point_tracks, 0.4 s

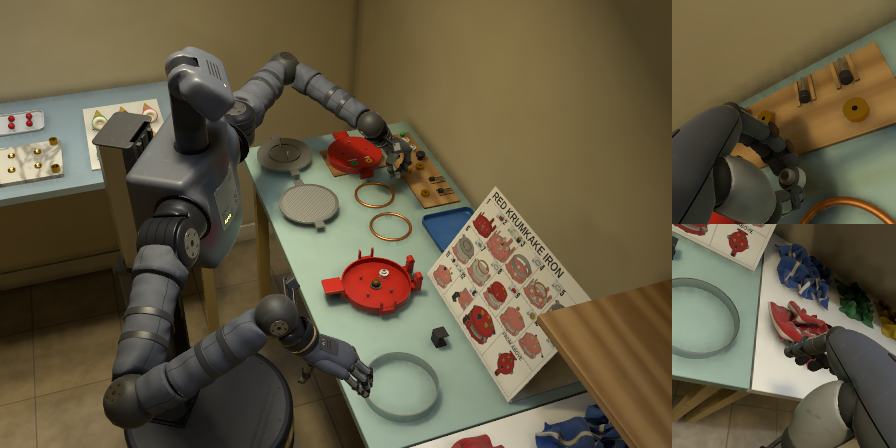R -4 295 1306, -4 75 66, 100 4 1, 96, tips 15 -12 123, 21 106 124, 4 106 125, -13 107 122, -28 104 102. L 183 -156 2066, -3 75 66, -82 35 -45, 15, tips 15 -31 124, 24 -60 125, 6 -61 125, -10 -42 56, -22 -42 51. Base. Camera 1295, 4 -75 -66
0: (335.3, 338.1, 1.227)
1: (302.4, 377.7, 1.305)
2: (363.5, 379.8, 1.307)
3: (0.015, -0.012, 0.123)
4: (0.021, 0.106, 0.124)
5: (0.004, 0.106, 0.125)
6: (-0.013, 0.107, 0.122)
7: (-0.028, 0.104, 0.102)
10: (399.9, 137.5, 1.987)
11: (391.5, 172.7, 2.058)
12: (400.6, 169.0, 2.073)
13: (0.015, -0.031, 0.124)
14: (0.024, -0.060, 0.125)
15: (0.006, -0.061, 0.125)
16: (-0.010, -0.042, 0.056)
17: (-0.022, -0.042, 0.051)
base: (0.000, 0.000, 0.000)

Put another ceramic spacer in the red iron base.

0: (335.3, 338.2, 1.227)
1: (302.4, 377.8, 1.305)
2: (363.6, 379.9, 1.307)
10: (399.9, 155.7, 1.908)
11: (393.0, 190.9, 1.982)
12: (398.5, 188.6, 1.991)
13: (0.018, -0.051, 0.117)
14: (0.022, -0.050, 0.122)
15: (0.005, -0.051, 0.121)
17: (-0.021, -0.041, 0.052)
